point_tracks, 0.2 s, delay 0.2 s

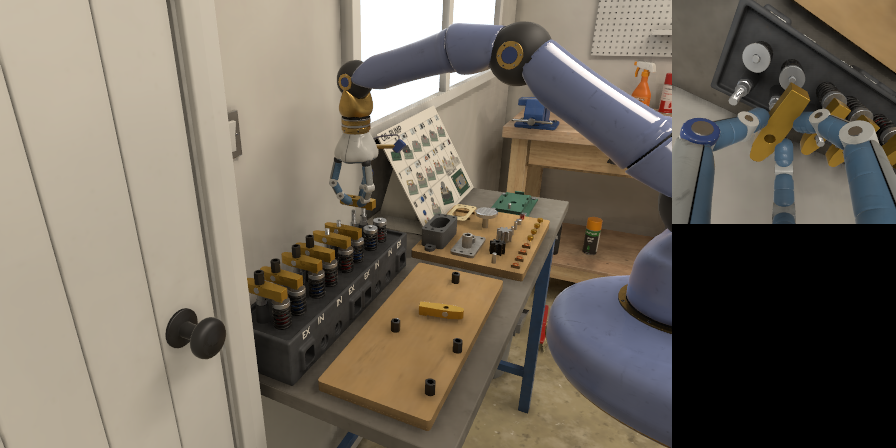R 45 -55 1116, 3 91 41, -50 37 -78, 23, tips 0 -23 147, 14 9 145, -16 9 145. Base. Camera 594, -3 -92 -40
0: (355.2, 143.6, 1.066)
1: (360.5, 194.3, 1.133)
2: (351.1, 200.9, 1.099)
3: (0.000, -0.023, 0.147)
4: (0.014, 0.009, 0.145)
5: (-0.016, 0.009, 0.145)
base: (0.000, 0.000, 0.000)

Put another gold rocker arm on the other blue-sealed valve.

0: (355.6, 153.0, 1.074)
1: (358.7, 204.0, 1.135)
2: (352.7, 208.5, 1.112)
3: (0.000, -0.009, 0.141)
4: (0.012, 0.000, 0.142)
5: (-0.013, 0.001, 0.142)
